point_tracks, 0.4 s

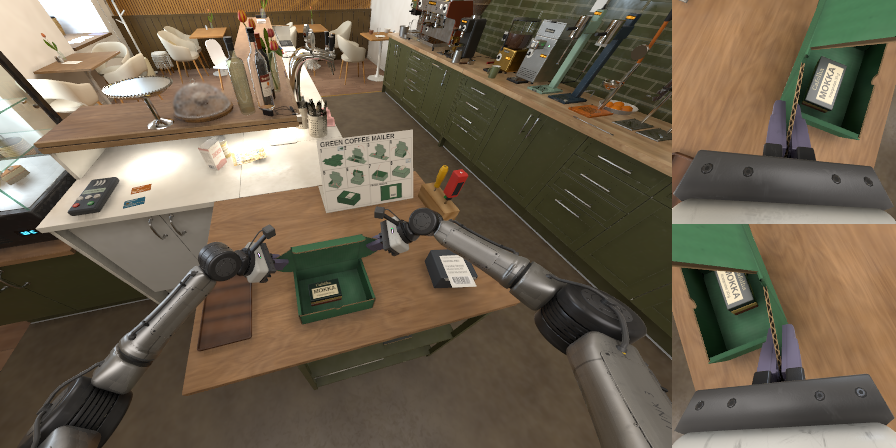R 113 65 688, -73 40 56, 2 -80 60, 2. L -158 112 646, 63 16 76, 45 72 -52, 2. Base. Head -4 49. Camera 1618, 0 -66 -75
0: (407.2, 229.2, 0.621)
1: (372.0, 247.2, 0.681)
2: (371.4, 241.0, 0.695)
10: (240.7, 260.6, 0.555)
11: (281.4, 265.0, 0.641)
12: (278.9, 258.7, 0.652)
base: (0.000, 0.000, 0.000)
head: (-0.074, 0.848)

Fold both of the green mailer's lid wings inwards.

0: (407.6, 241.4, 0.599)
1: (370.6, 250.4, 0.675)
2: (372.1, 245.0, 0.687)
10: (247.2, 273.4, 0.537)
11: (284.5, 267.6, 0.637)
12: (280.1, 262.9, 0.645)
